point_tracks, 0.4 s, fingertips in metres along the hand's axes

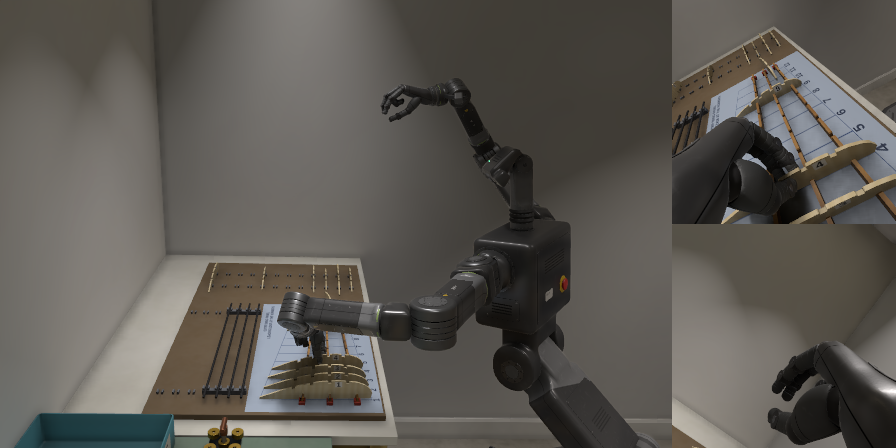R 160 -329 1769, -72 69 10, -67 -66 -34, 14, tips 15 32 125, 23 62 125, 7 61 125, -10 40 66, -22 40 59. L -41 329 1472, 19 91 37, 3 37 -93, 0, tips 15 -39 124, 25 -53 125, 5 -53 125, -10 -43 56, -22 -42 50. Base. Camera 820, 4 -95 -31
0: (417.9, 84.5, 1.757)
1: (392.1, 117.0, 1.775)
2: (384.7, 108.7, 1.763)
3 thumb: (0.015, 0.032, 0.125)
4 index: (0.023, 0.062, 0.125)
5 middle: (0.007, 0.061, 0.125)
6 ring: (-0.010, 0.040, 0.066)
7 little: (-0.022, 0.040, 0.059)
10: (308.6, 314.0, 1.428)
11: (318.5, 357.6, 1.463)
12: (318.5, 352.9, 1.482)
13 thumb: (0.015, -0.039, 0.124)
14 index: (0.025, -0.053, 0.125)
15 middle: (0.005, -0.053, 0.125)
16 ring: (-0.010, -0.043, 0.056)
17 little: (-0.022, -0.042, 0.050)
base: (0.000, 0.000, 0.000)

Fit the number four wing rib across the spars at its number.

0: (417.6, 84.6, 1.758)
1: (391.8, 117.2, 1.775)
2: (384.4, 108.8, 1.763)
3 thumb: (0.015, 0.032, 0.124)
6 ring: (-0.010, 0.041, 0.065)
7 little: (-0.021, 0.040, 0.059)
10: (308.8, 314.7, 1.423)
11: (318.8, 357.4, 1.462)
12: (318.6, 352.5, 1.480)
13 thumb: (0.015, -0.056, 0.117)
14 index: (0.022, -0.044, 0.122)
15 middle: (0.005, -0.043, 0.120)
17 little: (-0.021, -0.042, 0.050)
